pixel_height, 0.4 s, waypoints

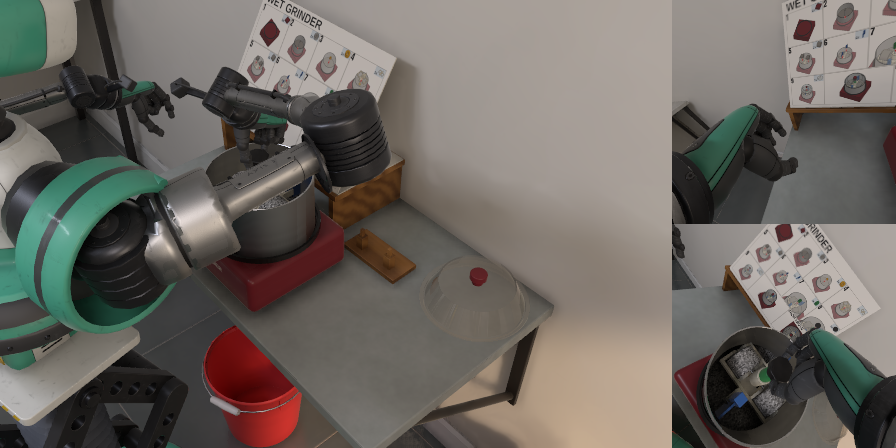R -147 781 1067, -1 100 0, 40 1 92, 23, tips 17 22 124, 15 75 125, 6 45 63, -10 43 56, -22 42 51. L -370 855 1289, 42 91 7, -28 20 -94, 24, tips 15 -20 124, 15 -74 125, 6 -43 74, -10 -41 66, -21 -39 60. Base. Camera 1050, 0 67 75, 100 0 0

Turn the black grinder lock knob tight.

R257155269499607499486t500517496i503478495m500500500r500500500l500500500 L164121196500500500501t500500500i500501500m500500500l500500500 B500500500
